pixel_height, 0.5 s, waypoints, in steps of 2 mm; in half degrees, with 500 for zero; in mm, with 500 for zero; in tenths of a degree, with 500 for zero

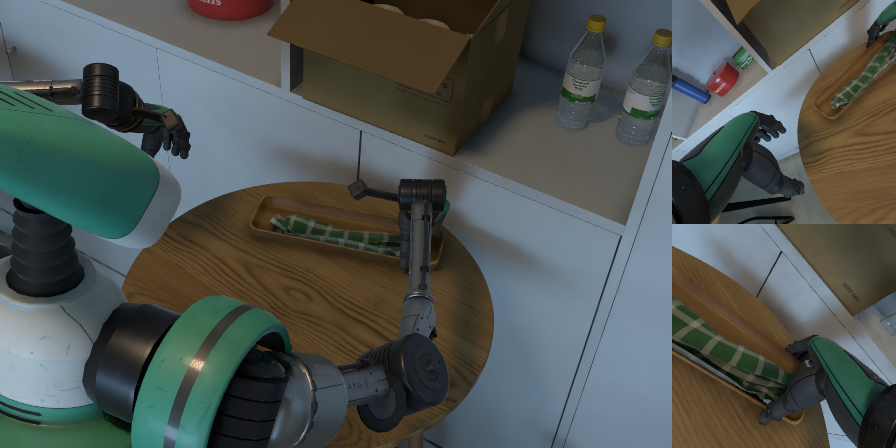R 167 1059 1158, 0 100 1, 21 -1 98, 96, tips 18 -9 124, 20 105 124, 4 102 126, -12 102 121, -28 98 106. L -243 897 1144, 0 100 0, -44 0 -90, 80, tips 15 1 125, 21 -94 126, 4 -94 126, -13 -95 122, -28 -96 107. Base. Camera 1862, 2 66 75, 100 -3 0

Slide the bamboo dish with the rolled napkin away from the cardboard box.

R401254401500479499487t497523504i500486504m500496500r500498501l500500500 L164165482500500500499t500500500i500500500m500500500r500500500l500500500 B500500500
